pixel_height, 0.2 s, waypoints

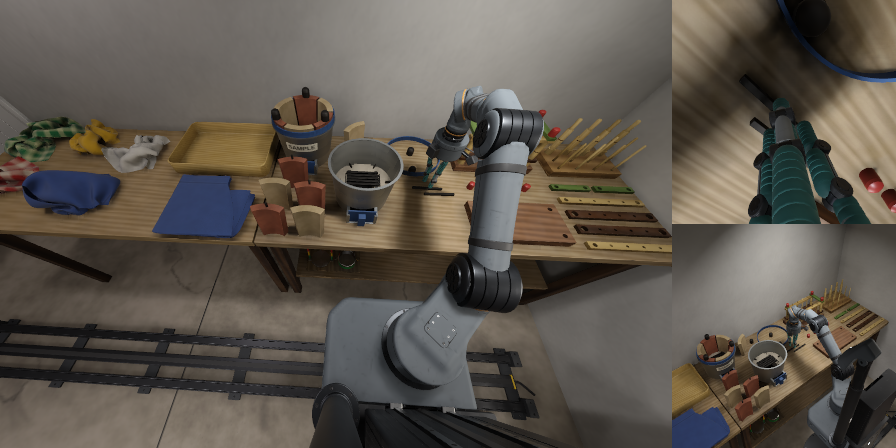R 362 632 603, 1 100 1, 8 -1 100, 25. Base. Camera 675, 0 84 54, 100 0 0

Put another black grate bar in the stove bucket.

R429180042501500500500 B500499500
